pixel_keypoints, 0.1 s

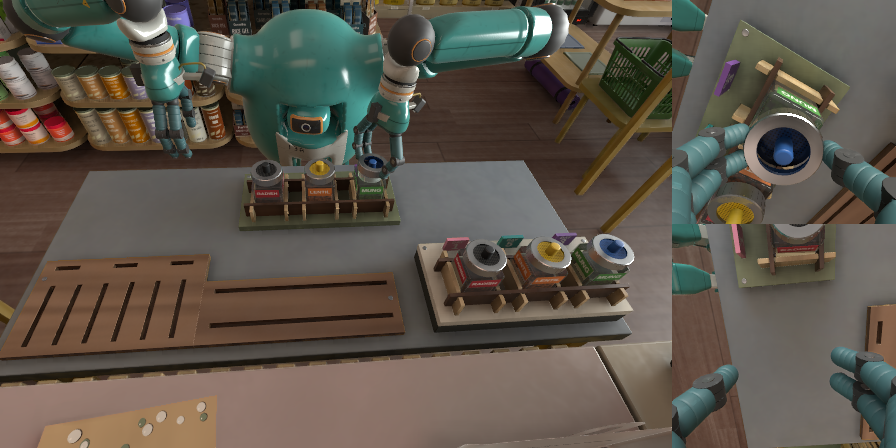R -282 -167 658, -3 63 78, 5 78 -63, 74, tips 0 -46 145, 12 45 147, -12 45 147. L 77 -126 713, -16 67 72, 51 68 -52, 54, tips 0 36 145, 12 -35 146, -12 -34 146. Base. Camera 595, 4 -63 -77

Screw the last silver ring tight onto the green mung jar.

R327274500355343503344392497t500500500i500500500m500500500 L550329498544421507528395496t500478494i500519496m500517496
